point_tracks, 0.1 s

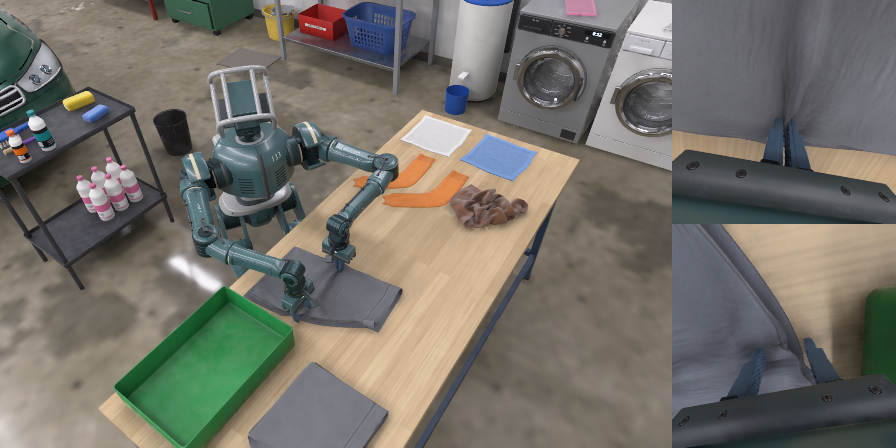R -111 288 1624, 8 69 72, -55 63 -55, 51. L 12 156 1758, 3 72 69, -83 -37 42, 5. Base. Camera 1350, -4 -72 -69
0: (296.1, 289.2, 1.537)
1: (307.3, 303.0, 1.643)
2: (294.6, 319.0, 1.604)
10: (337.6, 243.4, 1.675)
11: (335.6, 265.5, 1.763)
12: (341.4, 268.3, 1.753)
base: (0.000, 0.000, 0.000)

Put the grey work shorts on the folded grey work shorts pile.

0: (296.4, 290.0, 1.538)
1: (307.6, 303.7, 1.644)
2: (294.9, 319.6, 1.605)
10: (337.8, 244.1, 1.678)
11: (336.3, 266.2, 1.766)
12: (341.1, 268.6, 1.757)
